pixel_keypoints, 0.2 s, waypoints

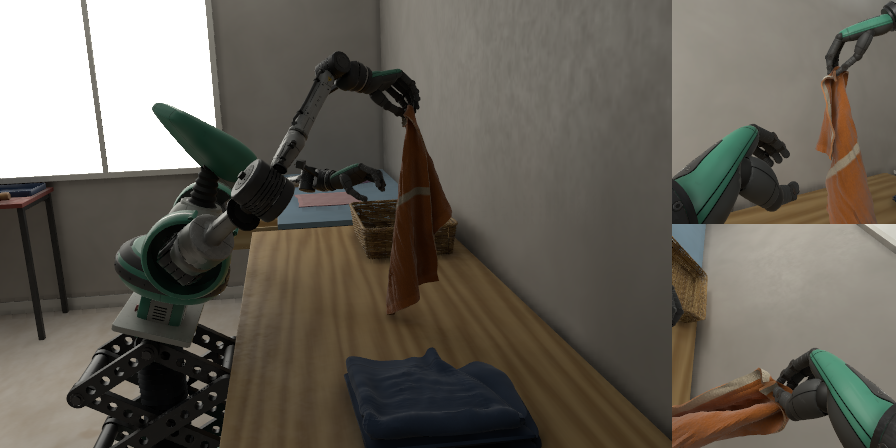R 164 -257 1469, 70 69 20, 42 -62 67, 0, tips 21 46 121, 21 65 127, 4 57 125, -12 53 122, -27 56 109. L 93 -88 1693, 53 61 -59, -72 69 7, 36, tips 15 -22 124, 21 -72 126, 4 -72 126, -12 -73 122, -28 -75 109. Base. Camera 1393, -4 -97 -24

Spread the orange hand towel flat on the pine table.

R535279501569337502571333499t498523488i499476491m500493496r500501500l500500500 L509414496527461494542441497t500500500i500500500m500500500r500499500l500499500 B500500500
